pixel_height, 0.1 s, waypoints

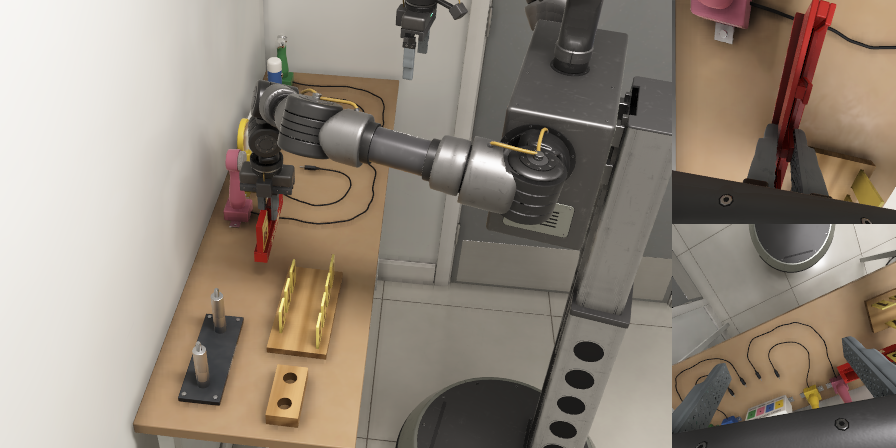R 181 824 1520, 0 100 0, -33 0 -95, 110. L -128 1128 1381, 0 100 0, 99 0 -12, 14. Base. Camera 1239, 1 64 77, 100 -2 0

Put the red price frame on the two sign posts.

R414060415500500500500 L257220161500500500487 B500500500
